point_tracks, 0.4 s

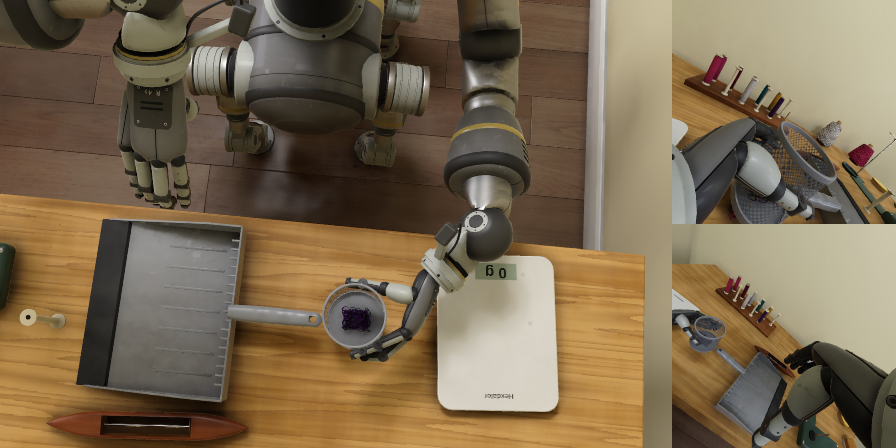R -154 -72 717, -1 19 98, -10 98 -19, 81, tips 13 -10 103, 18 89 104, 3 90 105, -11 90 102, -24 88 86. L 26 124 915, -98 10 19, -7 -98 19, 78, tips 12 7 104, 18 -86 105, 3 -82 105, -11 -82 102, -23 -81 90. Camera 1022, 1 -19 -98
0: (156.5, 112.6, 0.599)
1: (191.6, 106.3, 0.726)
2: (178.1, 200.1, 0.707)
3: (0.013, -0.010, 0.103)
4: (0.018, 0.089, 0.104)
5: (0.003, 0.090, 0.105)
6: (-0.011, 0.090, 0.102)
7: (-0.024, 0.088, 0.086)
10: (447.0, 310.2, 0.892)
11: (352.2, 279.9, 0.924)
12: (357.5, 355.4, 0.905)
13: (0.012, 0.007, 0.104)
14: (0.018, -0.086, 0.105)
15: (0.003, -0.082, 0.105)
16: (-0.011, -0.082, 0.102)
17: (-0.023, -0.081, 0.090)

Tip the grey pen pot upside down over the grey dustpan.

0: (156.3, 112.4, 0.599)
1: (191.5, 106.2, 0.726)
2: (178.0, 200.0, 0.707)
10: (419.4, 314.0, 0.820)
11: (321.0, 288.6, 0.863)
12: (323.3, 356.8, 0.840)
13: (0.013, -0.014, 0.107)
14: (0.018, -0.079, 0.108)
15: (0.003, -0.076, 0.105)
16: (-0.010, -0.078, 0.103)
17: (-0.023, -0.082, 0.090)
